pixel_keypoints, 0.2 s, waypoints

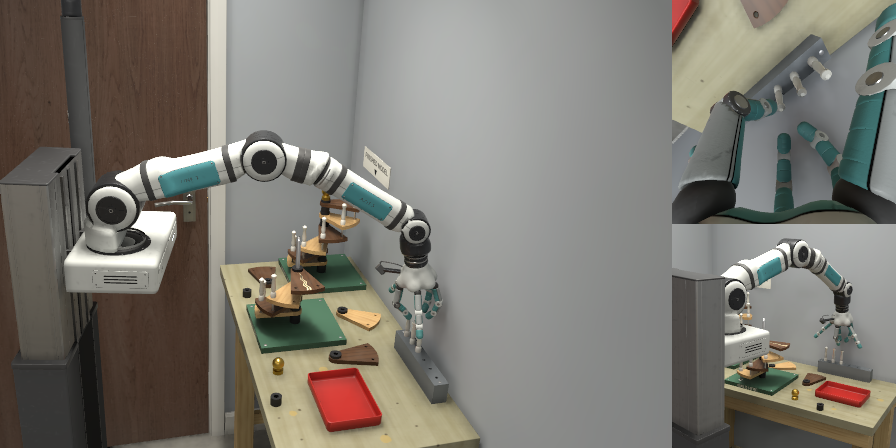R 216 231 1745, 9 90 44, 97 -18 17, 36, tips 0 -26 146, 112 -37 129, 15 20 146, -15 21 146, -107 -35 134. Base. Camera 1017, 7 -92 -38

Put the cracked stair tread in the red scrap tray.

R565555503552617502581612501t500489500i500500500m507510500r493509500l496499496 B500500500
